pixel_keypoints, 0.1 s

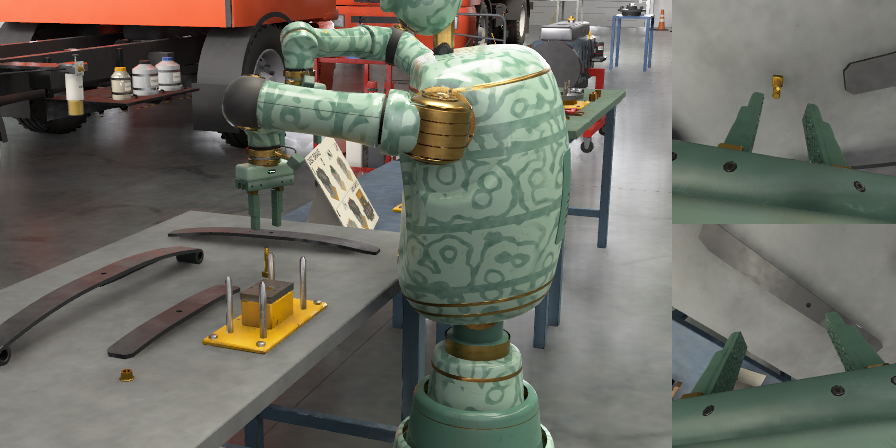R -81 -186 2218, -1 97 25, -88 11 -47, 79. L -140 -4 2025, 1 97 24, -79 15 -60, 40. Base. Camera 619, 0 -97 -25

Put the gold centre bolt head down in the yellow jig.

R463297501483376500443380503 L429416507417506507442500506
